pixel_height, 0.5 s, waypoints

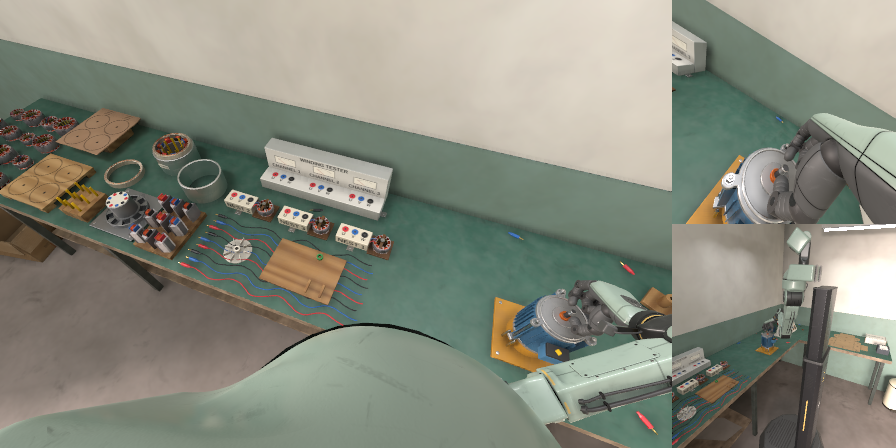R 569 716 247, -11 99 6, 35 -2 94, 15, tips 23 32 129, 23 80 130, 8 52 86, -13 49 77. Base. Head 19 54. Camera 923, 0 81 58, 100 0 0

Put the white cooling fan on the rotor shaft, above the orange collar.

R585309242500500500499t500501500i500500500m500500503r500499502 B500500500 E499500
